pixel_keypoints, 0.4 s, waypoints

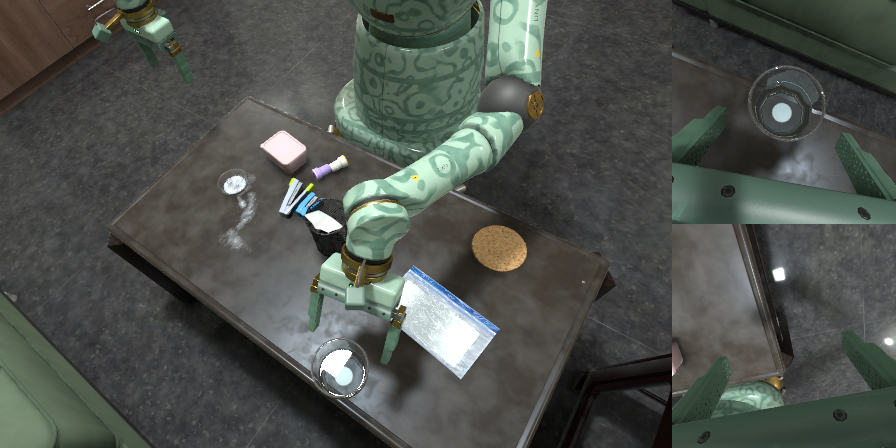R -371 -347 937, 12 52 85, -80 -45 39, 110. L 20 171 633, -15 88 45, -89 -31 32, 110. Camera 744, -11 -52 -84

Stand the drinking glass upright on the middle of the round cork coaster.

R307192500 L515634558468698552540750555
